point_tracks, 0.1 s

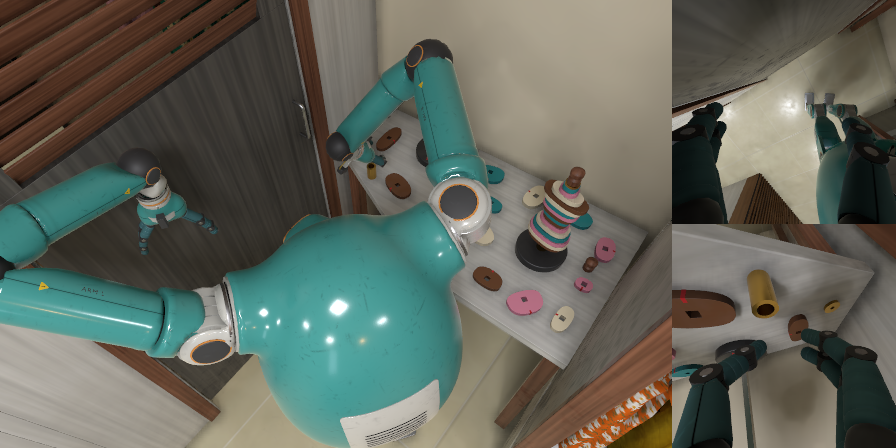R 109 -208 1376, 42 -8 90, -71 -66 27, 38, tips 0 -28 145, 12 27 147, -12 27 147. L -338 28 1028, 1 53 85, 96 -24 13, 126, tips 0 75 145, 12 -74 147, -12 -74 147. Base. Camera 1113, -10 -56 -82
0: (357.1, 148.2, 1.267)
1: (380.2, 156.8, 1.368)
2: (365.6, 144.5, 1.384)
3: (0.000, -0.028, 0.145)
4: (0.012, 0.027, 0.147)
5: (-0.012, 0.027, 0.147)
10: (159.5, 204.6, 0.926)
11: (211.5, 227.9, 1.038)
12: (143.0, 244.1, 1.018)
13: (0.000, 0.075, 0.145)
14: (0.012, -0.074, 0.147)
15: (-0.012, -0.074, 0.147)
base: (0.000, 0.000, 0.000)

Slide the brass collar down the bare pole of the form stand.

0: (357.2, 148.9, 1.270)
1: (380.3, 157.4, 1.371)
2: (365.7, 145.0, 1.386)
10: (159.5, 204.5, 0.926)
11: (211.5, 227.8, 1.037)
12: (143.0, 244.1, 1.018)
